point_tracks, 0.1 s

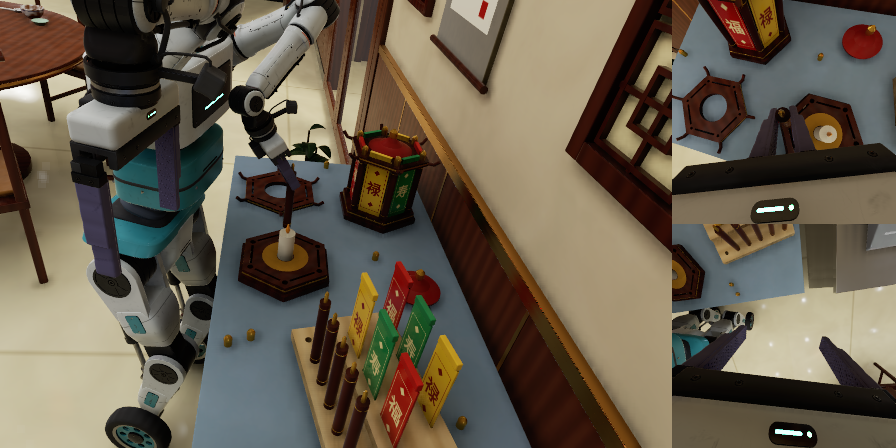R -232 6 568, -15 81 57, -19 54 -82, 128. L -113 -109 1223, 31 61 73, 47 57 -68, 20. Base. Camera 834, 15 -81 -57
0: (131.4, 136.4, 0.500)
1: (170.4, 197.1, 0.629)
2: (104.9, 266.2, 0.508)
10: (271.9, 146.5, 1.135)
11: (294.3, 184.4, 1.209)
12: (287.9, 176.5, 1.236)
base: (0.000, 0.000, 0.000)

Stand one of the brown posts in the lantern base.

0: (131.3, 136.4, 0.500)
1: (170.3, 197.0, 0.629)
2: (104.8, 266.1, 0.508)
10: (271.9, 147.5, 1.137)
11: (292.6, 183.3, 1.218)
12: (289.4, 179.3, 1.231)
